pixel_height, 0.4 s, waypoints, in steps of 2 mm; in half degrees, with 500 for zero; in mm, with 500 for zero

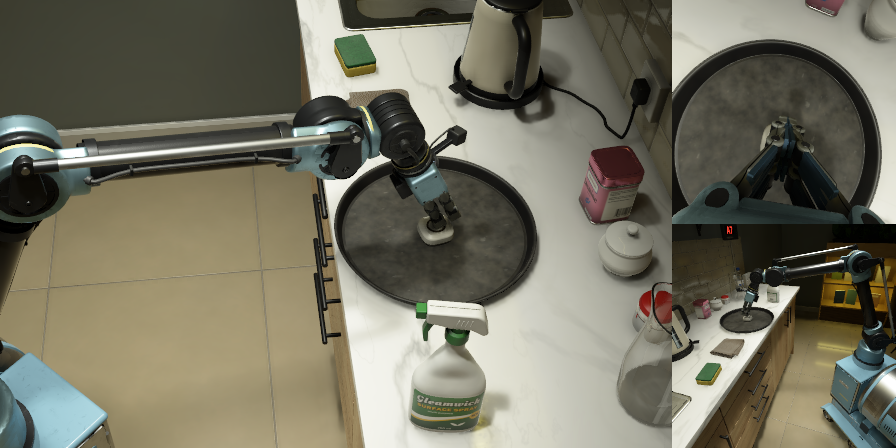R 195 1235 1141, 39 91 13, 31 0 -95, 0. Camera 2198, 1 74 67, 100 -1 0

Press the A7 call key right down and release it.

R443208488500500500501
